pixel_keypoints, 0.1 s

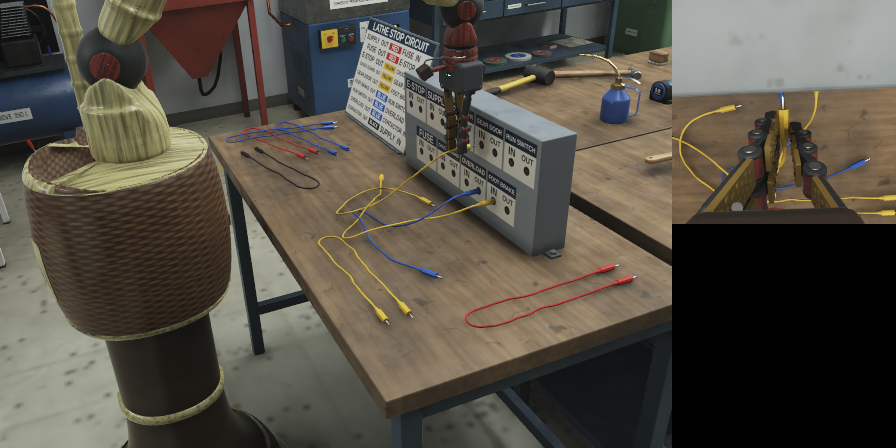R 258 -169 1385, 7 88 48, 37 42 -83, 10. Base. Camera 716, -7 -88 -47

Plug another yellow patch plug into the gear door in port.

R623297501619377498625382504 B500500500
